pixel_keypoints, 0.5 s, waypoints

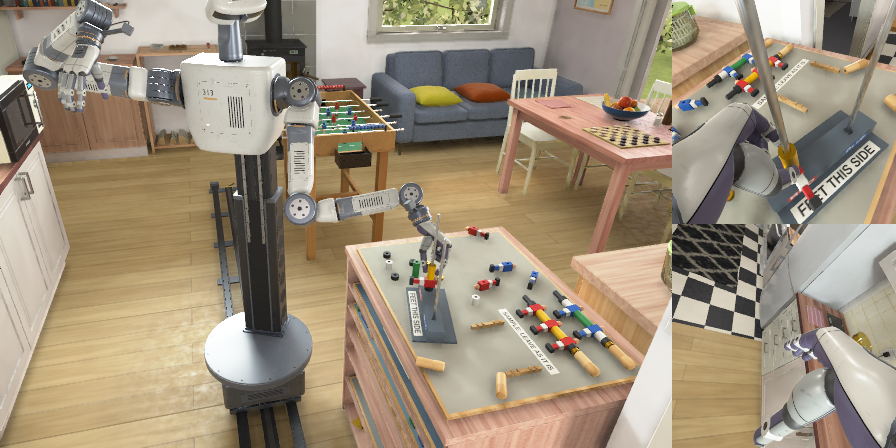R -637 -321 1306, -2 87 49, -18 48 -86, 96, tips 15 -12 123, 21 106 124, 4 106 125, -13 107 122, -28 104 102. L 273 130 1428, -19 98 7, -94 -20 29, 8, tips 15 -31 124, 16 -63 125, 7 -45 64, -10 -42 57, -22 -41 52. Base. Camera 932, 2 -87 -49

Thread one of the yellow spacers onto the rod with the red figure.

R246245500 L603505500587564501601569499t500509500i500491500m500501505r500500503l501502502 B500500500
